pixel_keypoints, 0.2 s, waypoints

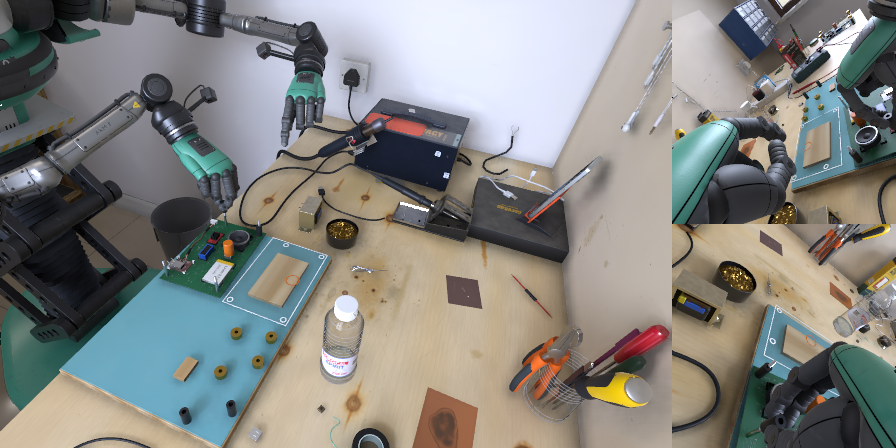R -223 -45 772, -2 80 60, 85 33 -40, 3, tips 15 36 124, 23 54 125, 6 54 126, -10 42 58, -22 41 53. L -83 -176 809, -8 94 32, 2 -32 95, 0, tips 32 -78 95, 29 -110 121, 6 -41 64, -10 -37 59, -22 -37 54. Base. Camera 558, 7 -77 -64

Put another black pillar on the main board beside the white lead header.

R378385505384466503390470506t500506498i499497499m501497499r500500499l500500500 L462279500t500500499i500500500m500500500r500500500l500500501 B500500500
